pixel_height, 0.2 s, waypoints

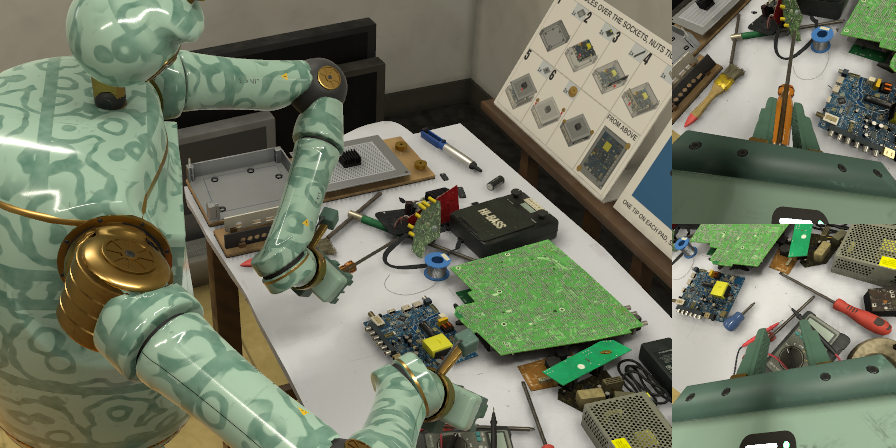R 174 1056 1117, 44 67 60, 81 0 -59, 40. L 2 1069 1433, 39 60 70, 69 32 -65, 20. Base. Camera 1159, 0 56 83, 100 0 0

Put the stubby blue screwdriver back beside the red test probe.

R463401103500500500500 L333275084496484490480 B500500500
